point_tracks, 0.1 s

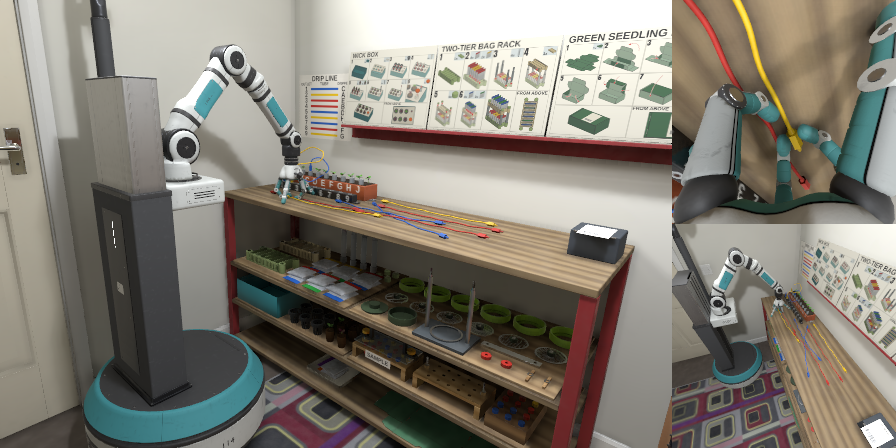R -190 -106 1834, -2 96 27, -88 -14 45, 31, tips 0 -22 132, 113 -36 129, 15 20 132, -14 19 132, -111 -36 131. Base. Camera 1173, 2 -96 -27
0: (290.4, 170.3, 1.801)
1: (295.7, 198.9, 1.822)
2: (285.9, 197.5, 1.845)
3: (0.000, -0.022, 0.132)
4: (0.113, -0.036, 0.129)
5: (0.015, 0.020, 0.132)
6: (-0.014, 0.019, 0.132)
7: (-0.111, -0.036, 0.131)
base: (0.000, 0.000, 0.000)

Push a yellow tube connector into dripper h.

0: (290.5, 170.7, 1.802)
1: (295.4, 199.2, 1.824)
2: (286.3, 198.0, 1.845)
3: (0.000, -0.019, 0.132)
5: (0.014, 0.019, 0.132)
6: (-0.012, 0.016, 0.132)
7: (-0.113, -0.037, 0.129)
